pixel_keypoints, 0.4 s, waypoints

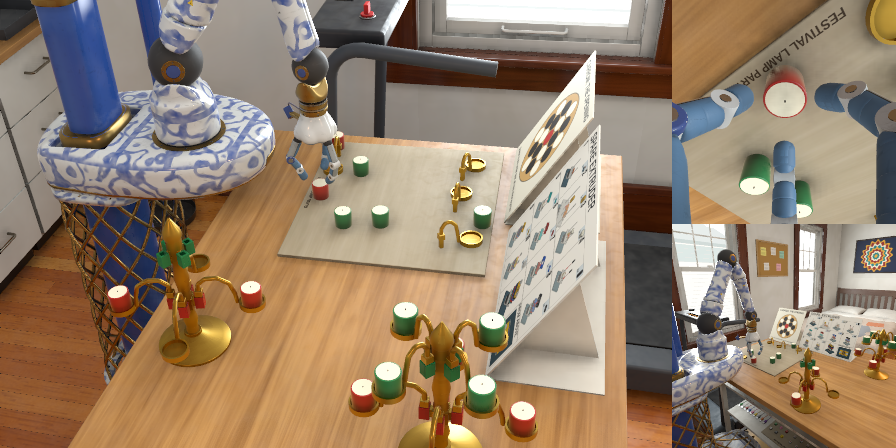R -37 -114 1843, 6 81 58, 98 -16 12, 50, tips 0 -33 146, 29 16 147, -29 17 147. Base. Camera 1050, -6 -81 -58

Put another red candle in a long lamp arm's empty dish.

R479367510470440510497434509t500505501i495497500m505497500
